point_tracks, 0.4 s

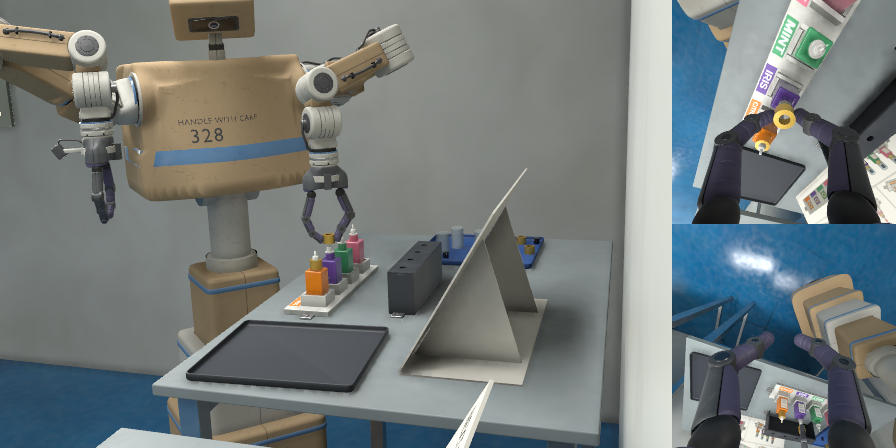R -443 -21 1534, 5 98 22, -4 -21 98, 23, tips 0 -20 146, 0 20 146. L -16 24 1646, 5 98 21, 98 -9 16, 19, tips 0 18 146, 0 -17 146. Base. Camera 1357, -5 -98 -21
0: (98.4, 150.1, 1.509)
1: (102.8, 214.2, 1.513)
2: (108.3, 209.7, 1.555)
3: (0.000, -0.020, 0.146)
4: (0.000, 0.020, 0.146)
10: (324.1, 177.5, 1.621)
11: (336.5, 233.9, 1.649)
12: (318.1, 235.6, 1.643)
13: (0.000, 0.018, 0.146)
14: (0.000, -0.017, 0.146)
base: (0.000, 0.000, 0.000)

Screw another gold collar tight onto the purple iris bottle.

0: (98.6, 150.1, 1.509)
1: (102.9, 214.2, 1.514)
2: (108.4, 209.7, 1.555)
10: (324.4, 185.7, 1.624)
11: (332.7, 241.7, 1.655)
12: (322.7, 243.6, 1.644)
13: (0.000, 0.004, 0.140)
14: (0.000, 0.004, 0.137)
